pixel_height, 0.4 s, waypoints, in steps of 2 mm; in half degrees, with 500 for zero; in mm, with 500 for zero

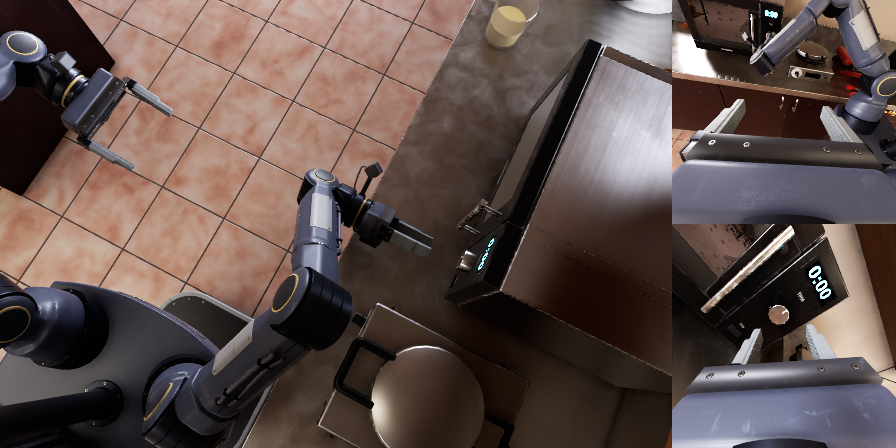R 164 899 187, 89 0 -46, -23 -87 -44, 63. L -331 801 360, 82 35 -45, -45 -8 -89, 110. Camera 1981, 0 97 25, 100 0 0

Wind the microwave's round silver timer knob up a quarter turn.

R427245541500500500500 L145136590
